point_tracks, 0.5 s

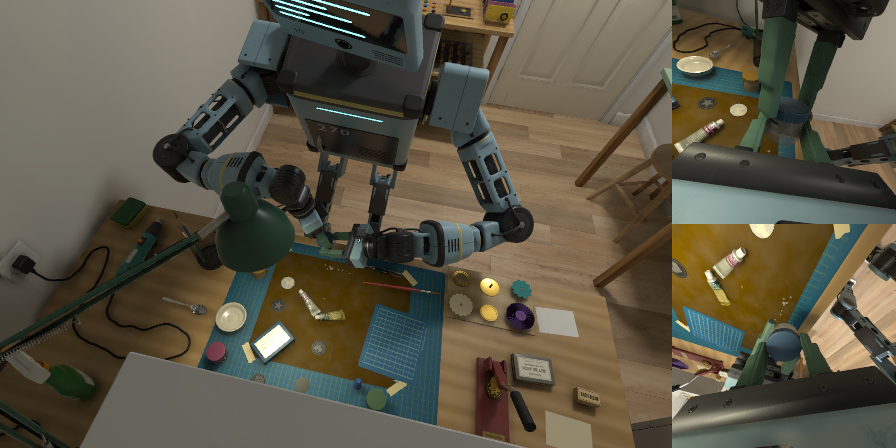R -34 37 1011, 37 60 71, -33 -62 71, 45. L -24 56 1037, -88 0 48, 29 -79 53, 42. Base. Camera 1760, 3 -56 -83
0: (303.1, 208.4, 0.926)
1: (326.3, 244.7, 0.988)
2: (318.8, 229.0, 1.034)
10: (366.3, 244.8, 0.980)
11: (329.5, 234.4, 1.054)
12: (322.7, 253.1, 1.020)
base: (0.000, 0.000, 0.000)

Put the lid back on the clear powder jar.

0: (302.2, 207.4, 0.923)
1: (321.6, 244.3, 0.989)
2: (322.1, 228.3, 1.025)
10: (366.3, 244.0, 0.981)
11: (328.5, 236.0, 1.051)
12: (323.1, 251.8, 1.022)
